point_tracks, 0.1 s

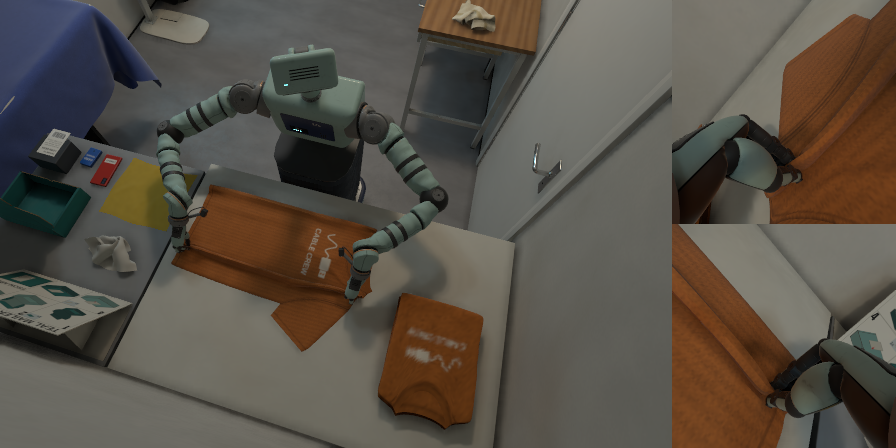R -530 82 1390, 0 42 91, -28 87 -41, 0, tips 12 30 105, 18 41 105, 3 42 105. L 48 242 1322, -2 42 91, 29 -87 41, 0, tips 13 -30 105, 18 -42 105, 3 -42 106. Base. Camera 1315, 1 -42 -91
0: (173.6, 232.6, 1.282)
1: (187.3, 243.7, 1.394)
2: (184.8, 248.7, 1.386)
3: (0.012, 0.030, 0.105)
4: (0.018, 0.041, 0.105)
5: (0.003, 0.042, 0.105)
10: (351.0, 284.7, 1.213)
11: (349.9, 291.7, 1.326)
12: (348.3, 297.3, 1.318)
13: (0.013, -0.030, 0.105)
14: (0.018, -0.042, 0.105)
15: (0.003, -0.042, 0.106)
base: (0.000, 0.000, 0.000)

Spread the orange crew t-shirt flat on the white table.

0: (173.1, 231.5, 1.278)
1: (186.8, 242.3, 1.391)
2: (184.3, 247.3, 1.383)
3: (0.019, 0.072, 0.077)
4: (0.013, 0.012, 0.086)
5: (0.005, 0.027, 0.096)
10: (351.5, 283.8, 1.209)
11: (350.6, 290.6, 1.322)
12: (349.0, 296.2, 1.314)
13: (0.019, -0.073, 0.077)
14: (0.014, -0.014, 0.087)
15: (0.005, -0.027, 0.097)
